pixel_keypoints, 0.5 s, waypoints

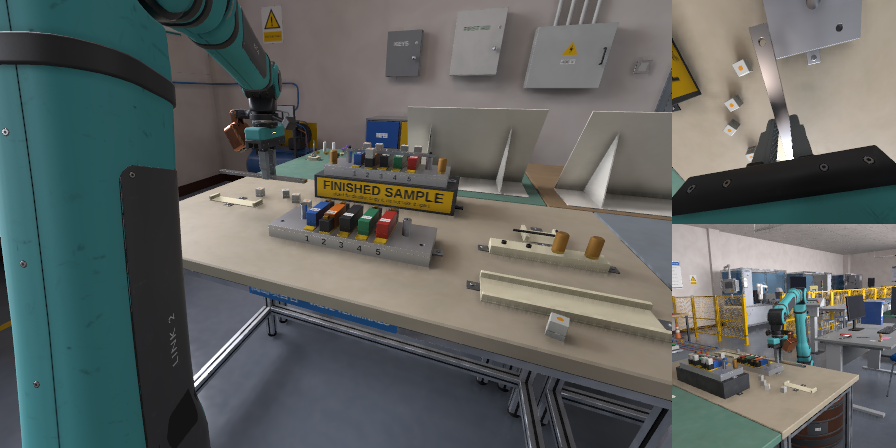R -178 -134 814, -1 92 40, -37 37 -85, 17. Base. Camera 1107, 1 -92 -39

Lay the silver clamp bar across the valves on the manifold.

R491360348493439350490443365 B500500500
